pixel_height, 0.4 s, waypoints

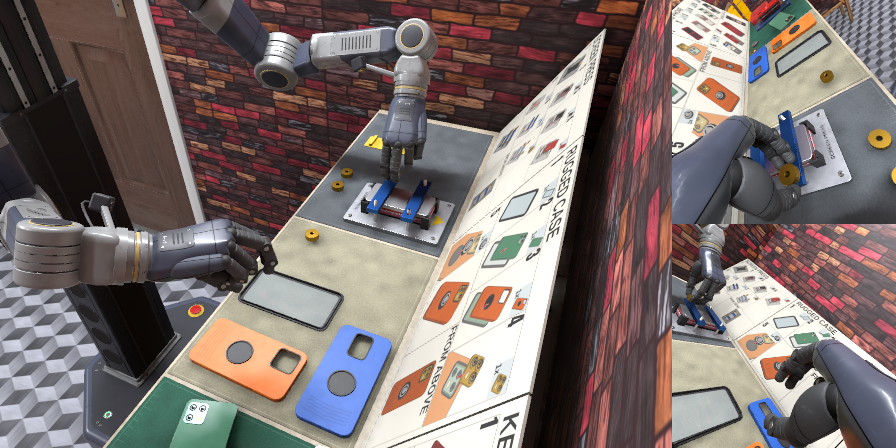R -132 492 469, 51 85 15, 81 -53 24, 37, tips 15 20 125, 24 73 125, 6 73 125, -10 40 66, -21 39 59. L 93 568 809, 0 100 0, 24 0 97, 23, tips 15 -27 124, 24 -64 125, 7 -65 126, -10 -43 56, -22 -42 51. Base. Camera 635, -2 66 75, 100 3 0

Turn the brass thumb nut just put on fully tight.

R249273143500500500499t500500500r500501500l500500500 L393168068501401500512t500505500i500494500m500493499r500502508l501502506
